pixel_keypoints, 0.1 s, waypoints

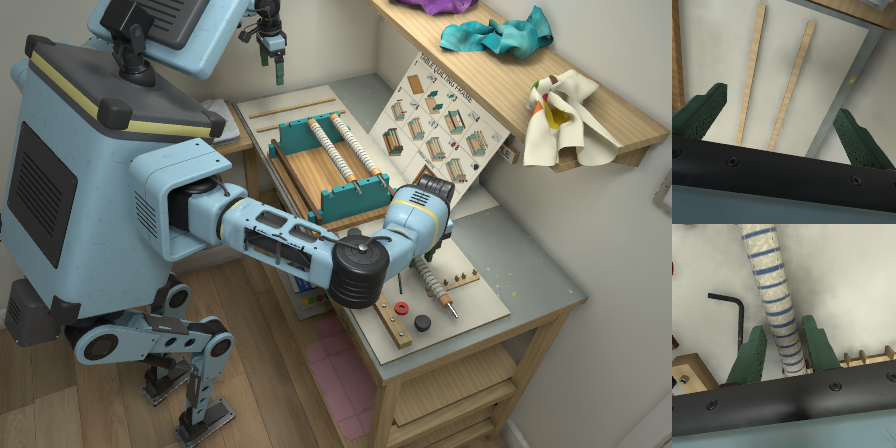R 197 83 1258, -3 70 71, 91 -27 31, 38. L -190 -457 1592, -3 70 71, -45 -65 62, 110. Base. Camera 992, 3 -70 -71

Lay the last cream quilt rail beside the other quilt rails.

R589504508570562508591552508 L433215501428257500444288500 B500500500
